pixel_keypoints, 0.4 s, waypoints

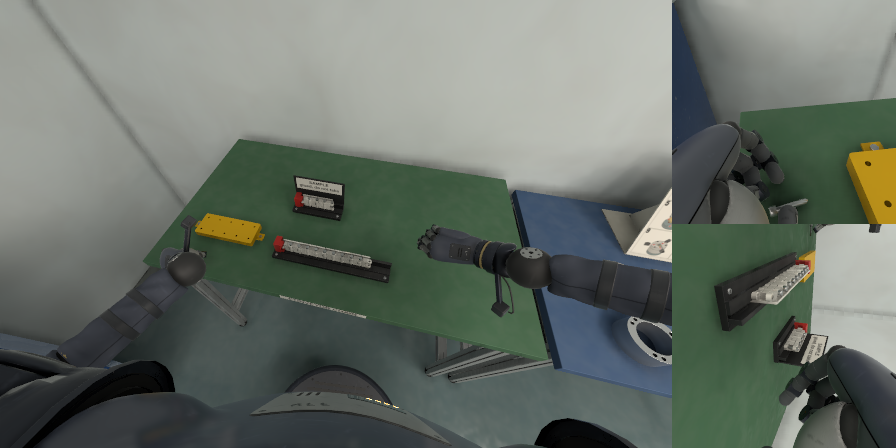R 251 44 639, 3 -24 97, -100 -3 2, 25, tips 15 19 124, 15 74 125, 7 44 74, -10 40 66, -22 39 59. L -420 87 727, 2 4 100, 100 4 -2, 11, tips 17 -29 107, 18 -65 108, 6 -43 74, -10 -40 66, -22 -39 60. Base. Head 7 54. Camera 651, 0 -59 -81

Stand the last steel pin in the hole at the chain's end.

R615549500605524499584523500t500500500i500501500m500500499r500500499l500500500 L334553523368548519354547519t501500500i500500500m500500499r500501500l500500500 B500500499
